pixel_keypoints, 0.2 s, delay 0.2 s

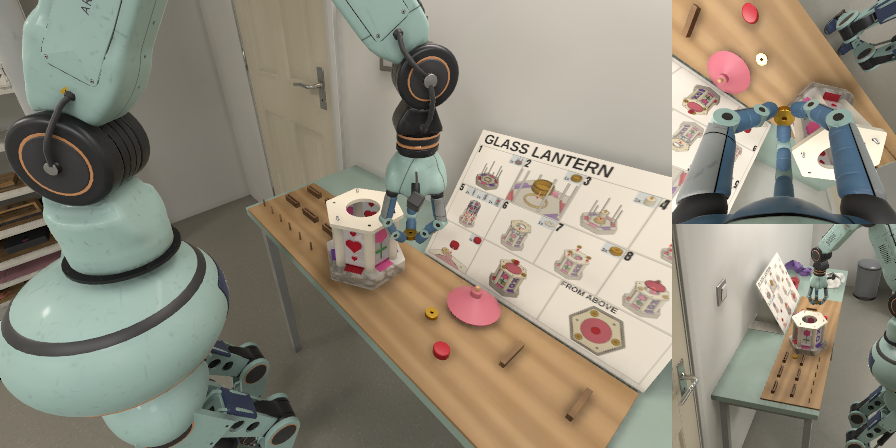R 129 14 543, 8 82 57, -75 -33 58, 19, tips 0 -17 146, 15 9 146, -16 9 146. Base. Camera 513, -7 -81 -58

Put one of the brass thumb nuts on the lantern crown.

R562369607565461613553460580t500508497i490495495m511494494
